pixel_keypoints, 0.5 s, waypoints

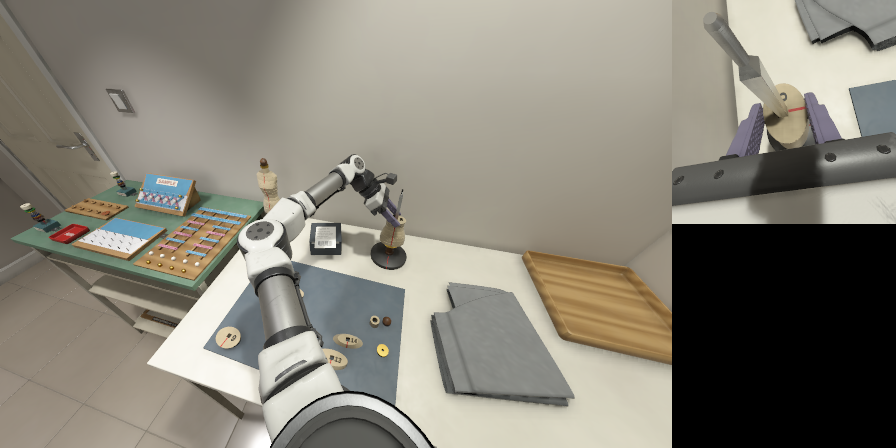R 199 -19 743, 68 66 31, -27 62 -74, 46. Base. Head 9 40. Camera 652, 0 -76 -64

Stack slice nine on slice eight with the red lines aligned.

R535450498558477508557500486 B500500500
